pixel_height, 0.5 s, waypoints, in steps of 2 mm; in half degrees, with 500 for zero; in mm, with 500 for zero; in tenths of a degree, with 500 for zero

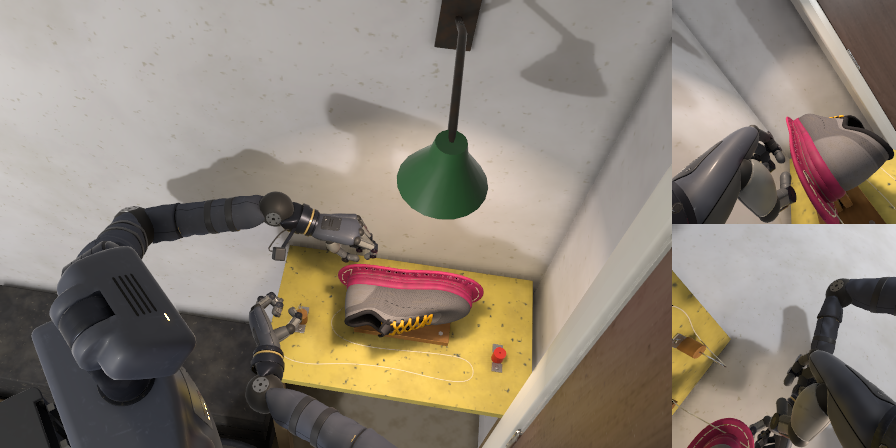R -82 1295 661, 61 16 78, -79 0 62, 9, tips 18 30 106, 18 64 107, 6 43 74, -10 40 66, -22 39 60. L 76 1282 757, 53 83 -15, -83 55 14, 5, tips 18 -33 107, 18 -62 108, 6 -43 74, -10 -40 66, -22 -39 59. Base. Camera 1487, 1 83 55, 100 -1 0

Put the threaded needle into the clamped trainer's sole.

R296305045500500500501t501500500i500500500m500500500r500500500l501500500 L363258102500501500500t500500500i500500500m501500500r500500500l500500500 B500500500
